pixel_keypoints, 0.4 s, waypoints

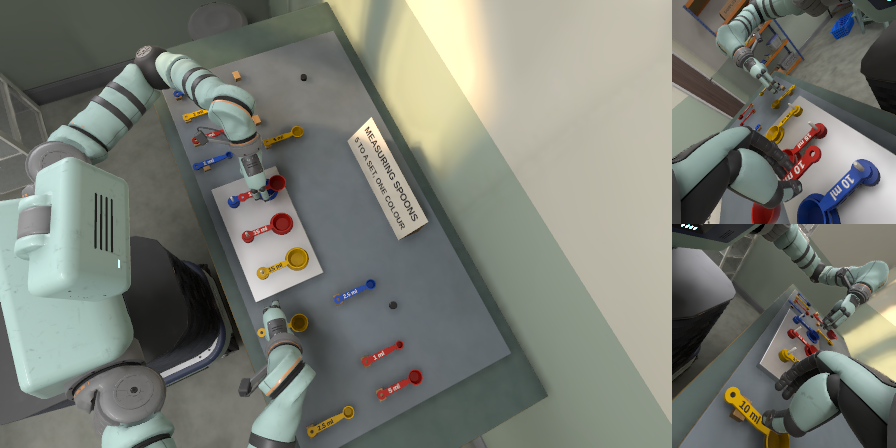R -127 212 789, -8 28 96, -25 -93 26, 25, tips 12 21 105, 18 59 105, 3 58 105. L -179 -76 847, -7 29 95, -43 -87 23, 9, tips 13 -28 104, 17 -50 105, 3 -50 105. Base. Camera 898, 8 -29 -95

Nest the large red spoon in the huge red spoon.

R436651524444671519438636521t500500500i500501500m500500500 L415463476422486478425498480t501487496i500508497m500504499 B500500500
